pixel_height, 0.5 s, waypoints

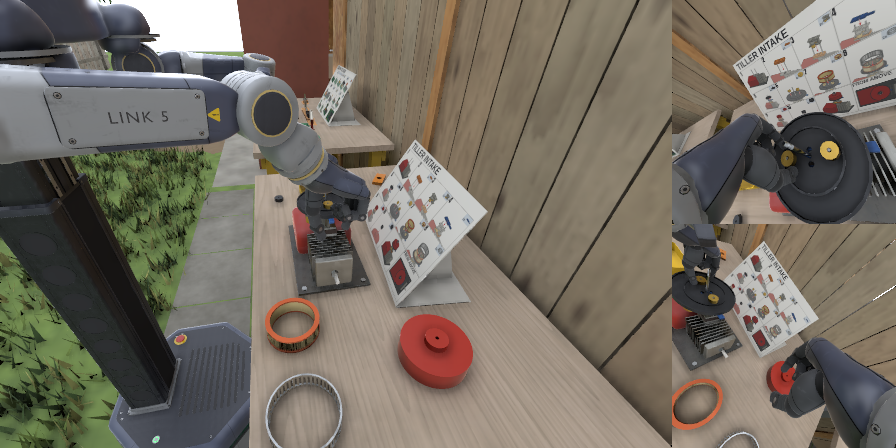R 0 281 406, 0 100 1, 80 0 60, 20, tips 15 23 124, 15 71 125, 6 43 74, -10 40 66, -21 39 60. L -29 385 741, 0 100 0, -86 0 -52, 18, tips 15 -24 125, 15 -69 125, 6 -44 74, -10 -40 66, -22 -39 59. Base. Camera 606, 1 56 83, 100 -1 0

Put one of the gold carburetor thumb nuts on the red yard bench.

R333227324500500500502t500499500i500501500m500500500r500500500l500500501 L322188220500612501494t500493500i500503501m500500499r500500500l500500499 B500500500
